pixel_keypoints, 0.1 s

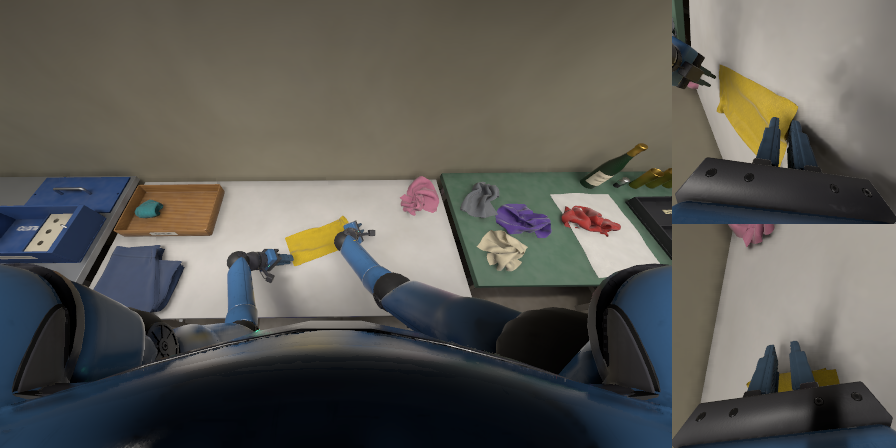R 110 20 1043, 36 -20 91, 36 93 6, 20. L -204 153 967, 64 9 76, -64 61 47, 16. Base. Head 0 60. Camera 949, 0 -50 -87

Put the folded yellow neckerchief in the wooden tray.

R519511501524497501527509501 L425554494446557499452548492 B500500500
